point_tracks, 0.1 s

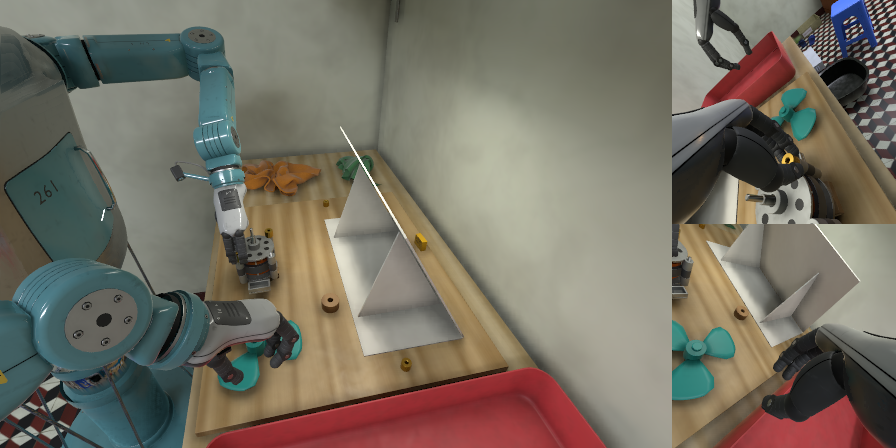R -101 174 403, 0 80 60, 82 -34 45, 32, tips 15 23 124, 24 70 125, 6 70 126. L -197 61 646, -1 80 60, -40 -55 73, 9, tips 17 -32 124, 24 -55 125, 6 -57 125. Base. Camera 547, 1 -80 -60
0: (236.5, 298.8, 0.332)
1: (233.8, 374.1, 0.392)
2: (272.7, 352.0, 0.415)
3: (0.015, 0.023, 0.124)
4: (0.024, 0.070, 0.125)
5: (0.006, 0.070, 0.126)
10: (224.7, 203.5, 0.574)
11: (235.0, 249.4, 0.657)
12: (237.5, 258.3, 0.636)
13: (0.017, -0.032, 0.124)
14: (0.024, -0.055, 0.125)
15: (0.006, -0.057, 0.125)
base: (0.000, 0.000, 0.000)

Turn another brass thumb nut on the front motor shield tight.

0: (236.7, 298.5, 0.332)
1: (234.0, 373.9, 0.392)
2: (272.9, 351.8, 0.415)
3: (0.015, 0.024, 0.124)
10: (225.9, 202.8, 0.574)
11: (238.0, 250.1, 0.654)
12: (237.2, 256.7, 0.638)
13: (0.015, -0.043, 0.121)
14: (0.022, -0.048, 0.123)
15: (0.006, -0.052, 0.123)
